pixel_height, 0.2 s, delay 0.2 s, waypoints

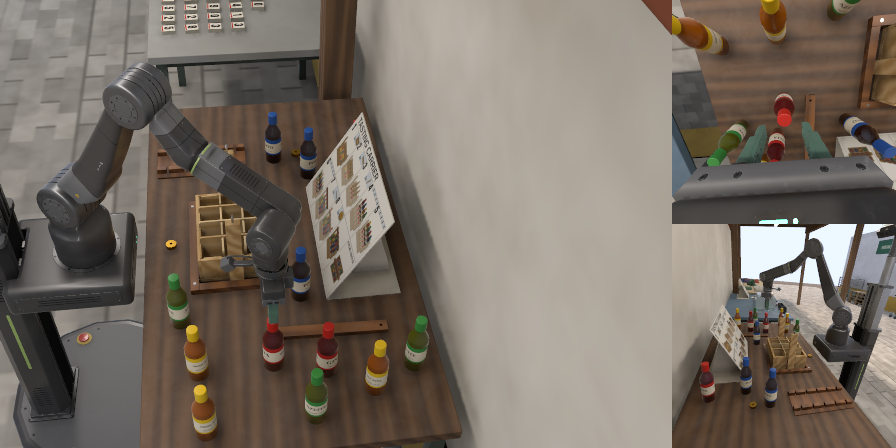R -88 1287 1020, 0 100 0, -15 0 99, 50. Base. Camera 1500, 3 71 70, 100 -4 0

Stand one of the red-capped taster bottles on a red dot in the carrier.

R271317173499500500500 B501500500
